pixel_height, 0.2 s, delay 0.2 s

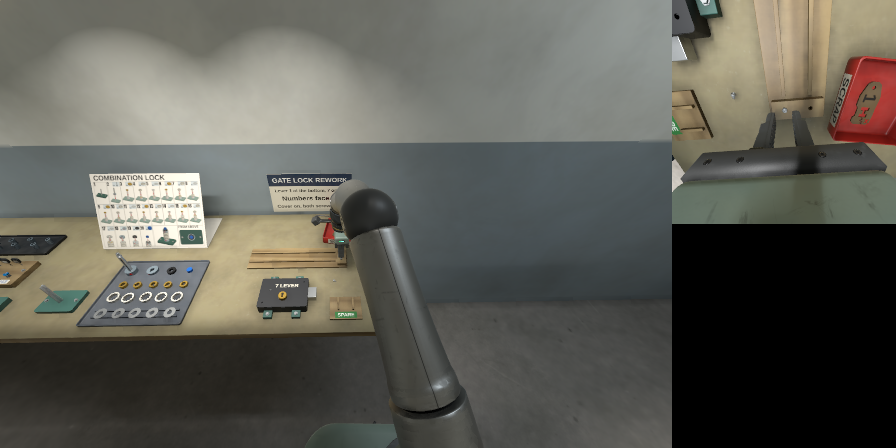R 18 687 640, 0 100 0, -2 0 100, 23. Camera 751, 0 65 76, 100 0 0

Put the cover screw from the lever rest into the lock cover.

R340250063501500500500
